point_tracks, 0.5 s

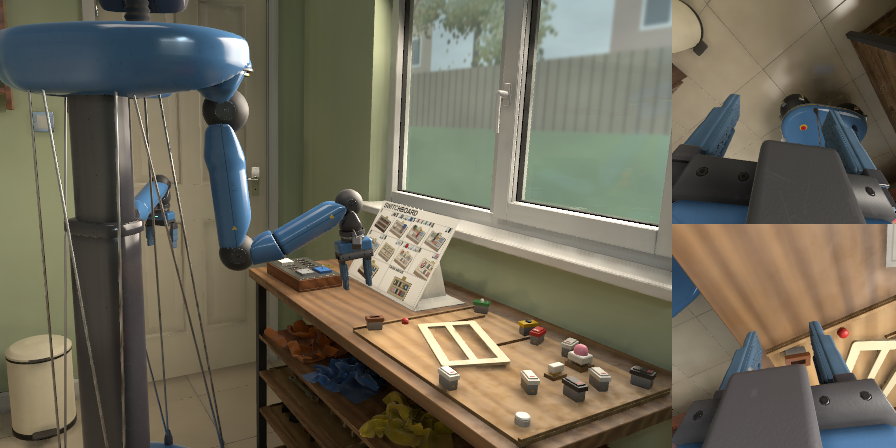R 59 162 1523, 11 97 20, 95 -16 26, 55. L -655 74 2082, -2 98 18, 94 8 -34, 94. Base. Camera 548, 2 -98 -18
0: (351.8, 239.6, 1.499)
1: (343.5, 284.4, 1.513)
2: (369.1, 279.2, 1.532)
10: (159.8, 211.2, 2.060)
11: (173.7, 244.1, 2.062)
12: (148.6, 241.2, 2.101)
base: (0.000, 0.000, 0.000)

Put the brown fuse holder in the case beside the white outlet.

0: (372.6, 249.7, 1.419)
1: (361.4, 296.5, 1.432)
2: (388.9, 292.6, 1.448)
10: (159.9, 211.2, 2.060)
11: (173.7, 244.1, 2.062)
12: (148.7, 241.2, 2.101)
